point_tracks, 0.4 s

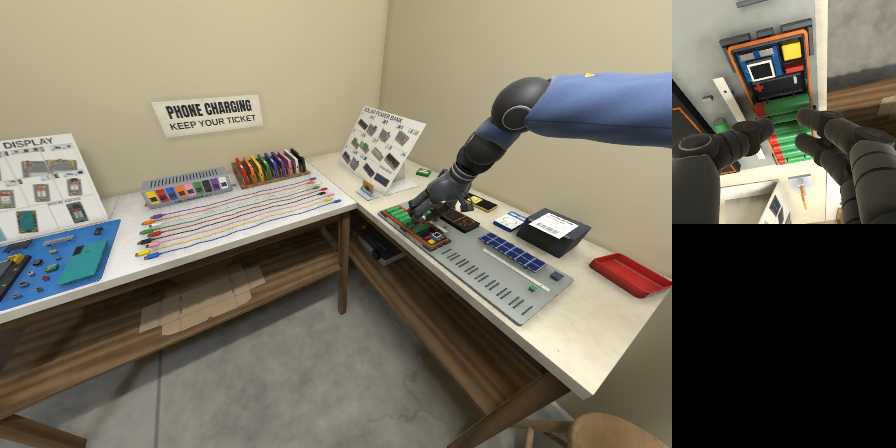R 273 -22 704, -18 55 82, -96 8 -26, 22, tips 0 -22 175, 15 23 177, -15 23 177. Camera 475, 0 -80 -60
0: (445.8, 190.0, 0.606)
1: (429.2, 215.4, 0.709)
2: (417.5, 216.3, 0.698)
3: (0.000, -0.022, 0.175)
4: (0.015, 0.023, 0.177)
5: (-0.015, 0.023, 0.177)

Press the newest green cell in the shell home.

0: (444.6, 193.2, 0.611)
1: (429.3, 217.8, 0.716)
2: (415.7, 219.0, 0.703)
3: (0.000, -0.026, 0.176)
4: (0.015, 0.026, 0.178)
5: (-0.015, 0.025, 0.179)
